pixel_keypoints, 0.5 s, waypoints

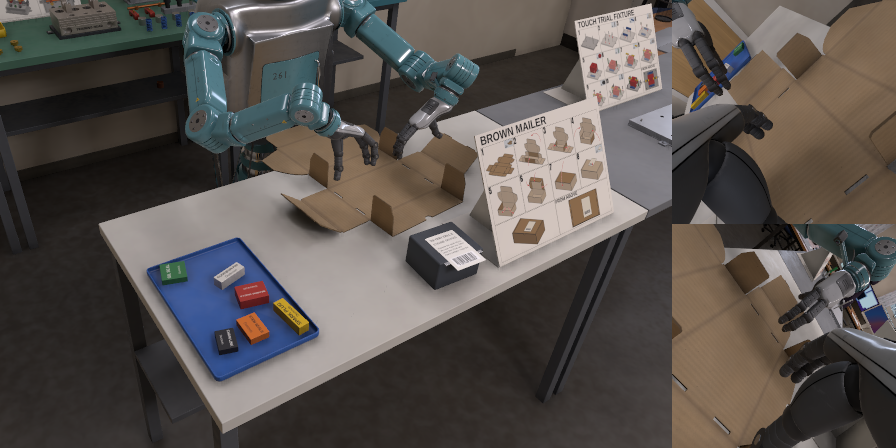R 42 -134 1484, 18 86 47, 77 -42 48, 83, tips 15 -4 124, 21 92 126, 4 97 126. L 216 -201 1652, -4 78 63, 78 -37 51, 96, tips 15 32 111, 21 -125 111, 4 -125 112. Base. Camera 905, 6 -80 -60

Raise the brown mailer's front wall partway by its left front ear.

R534374472539457464560440453t500517500i500481500m500477500 L584370515595414517564438519t501495503i500507505m500505504 B500500500
